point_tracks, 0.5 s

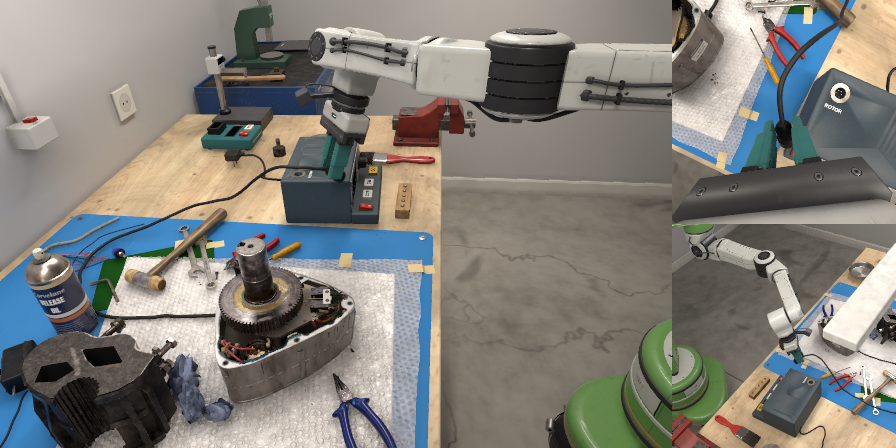R -8 -108 910, -24 85 47, -45 -53 72, 24. Camera 1487, -7 -82 -57
0: (346.3, 109.3, 0.854)
1: (335.7, 173.0, 0.894)
2: (325.9, 163.1, 0.926)

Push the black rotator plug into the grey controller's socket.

0: (355.3, 97.4, 0.887)
1: (313.6, 143.9, 0.914)
2: (312.0, 139.8, 0.930)
